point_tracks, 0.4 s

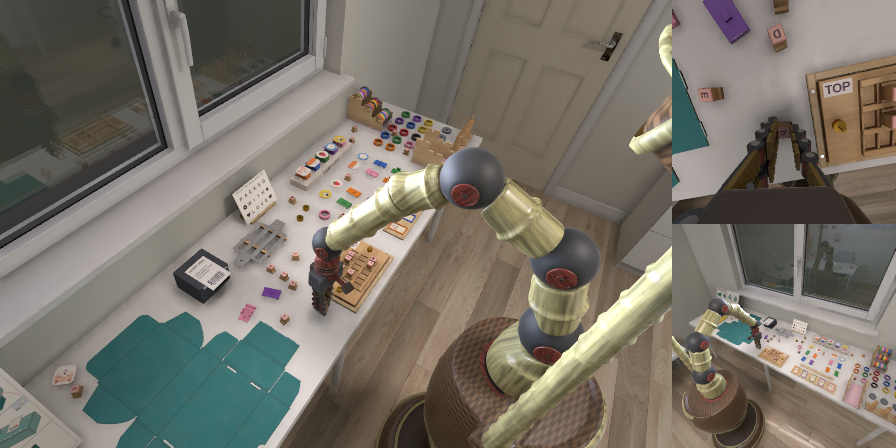R -37 240 1226, -6 69 72, 66 -51 56, 17. Base. Camera 1085, 7 -69 -72
0: (324.4, 279.5, 1.140)
1: (318.3, 307.5, 1.215)
2: (326.7, 299.7, 1.236)
base: (0.000, 0.000, 0.000)

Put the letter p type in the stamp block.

0: (324.4, 278.5, 1.136)
1: (319.0, 306.0, 1.213)
2: (326.1, 299.4, 1.231)
